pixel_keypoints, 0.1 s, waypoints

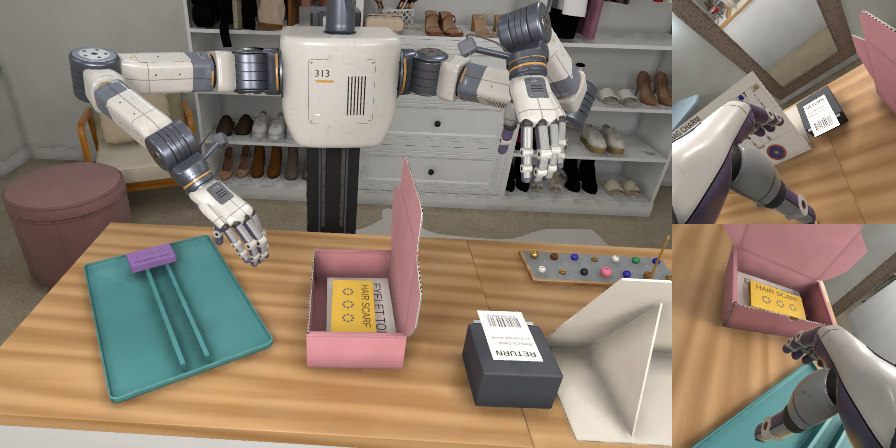R -183 42 933, 3 83 55, 87 25 -42, 90, tips 15 -6 125, 21 100 125, 4 100 125, -13 100 121, -28 99 105. L 306 -107 829, -2 86 51, -8 -51 86, 96, tips 15 12 123, 21 -106 124, 4 -106 125, -13 -107 122, -28 -104 102. Base. Camera 629, 2 -86 -51

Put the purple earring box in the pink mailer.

R342446531341508541374541521t500500500i500501500m500500500r500500500l500501500 L694301500665387500692427500 B500499500
